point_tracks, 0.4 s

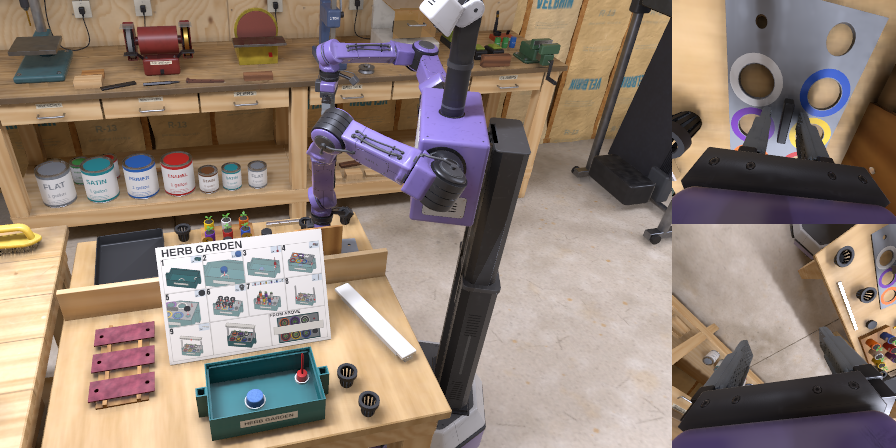R -27 -384 1963, -4 81 58, -14 57 -81, 94. L -48 87 1812, -4 81 58, 16 58 -80, 36. Base. Camera 1152, 4 -81 -59
0: (328.4, 78.6, 1.893)
1: (329.6, 105.2, 2.009)
2: (324.7, 119.0, 1.917)
10: (320.7, 219.7, 1.742)
11: (321.0, 255.9, 1.790)
12: (318.7, 244.9, 1.835)
base: (0.000, 0.000, 0.000)

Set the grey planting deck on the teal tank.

0: (328.5, 78.7, 1.893)
1: (329.6, 105.3, 2.009)
2: (324.7, 119.0, 1.917)
10: (320.9, 220.1, 1.742)
11: (320.5, 253.3, 1.801)
12: (319.3, 248.1, 1.822)
